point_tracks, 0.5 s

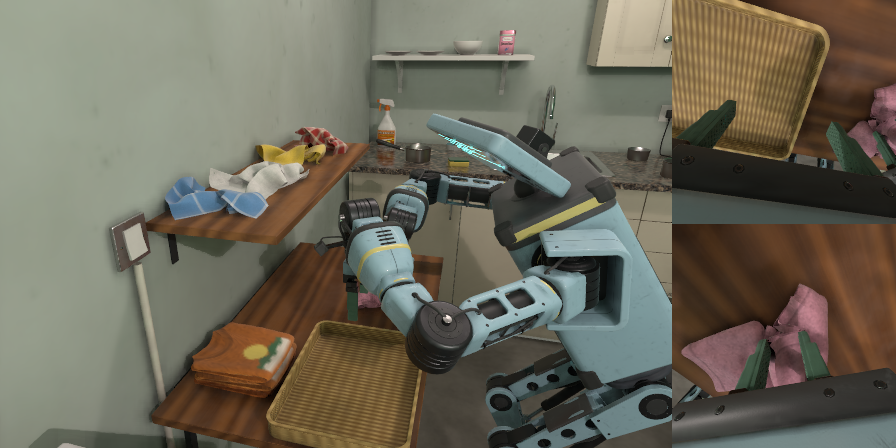R 127 177 1273, -18 86 48, -81 -41 43, 35. L 52 175 1055, 1 93 37, 25 -36 90, 110. Base. Camera 1491, -1 -93 -37
0: (391.6, 251.2, 1.216)
1: (389.7, 292.2, 1.262)
2: (372.7, 282.8, 1.285)
10: (358.2, 252.1, 1.011)
11: (363.4, 286.2, 1.114)
12: (351.4, 315.3, 0.997)
base: (0.000, 0.000, 0.000)

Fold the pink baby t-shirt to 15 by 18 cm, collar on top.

0: (382.8, 249.1, 1.230)
1: (389.0, 291.4, 1.263)
2: (371.6, 285.3, 1.291)
10: (358.2, 252.2, 1.011)
11: (363.4, 286.2, 1.114)
12: (351.4, 315.3, 0.997)
